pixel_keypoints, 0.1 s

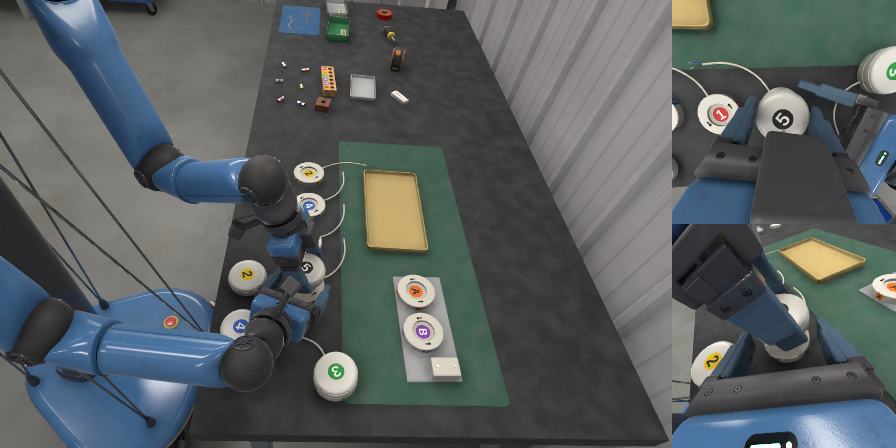R -65 117 798, 28 -37 89, 94 31 -16, 87. L -52 85 794, 26 68 68, -20 73 -65, 74. Camera 729, 8 -65 -76

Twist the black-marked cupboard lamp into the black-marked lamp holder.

R440644504 L450503502467594506477541498
